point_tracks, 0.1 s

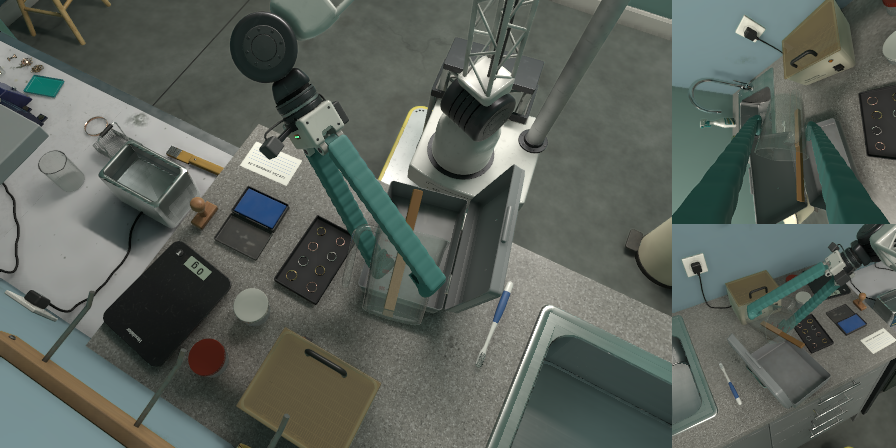R 113 80 791, 52 79 34, -44 -10 89, 119. Camera 933, -3 -43 -90
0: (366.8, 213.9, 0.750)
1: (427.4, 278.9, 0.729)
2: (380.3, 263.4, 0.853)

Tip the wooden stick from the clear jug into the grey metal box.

0: (372.1, 199.2, 0.791)
1: (429.1, 257.7, 0.774)
2: (382.9, 254.4, 0.879)
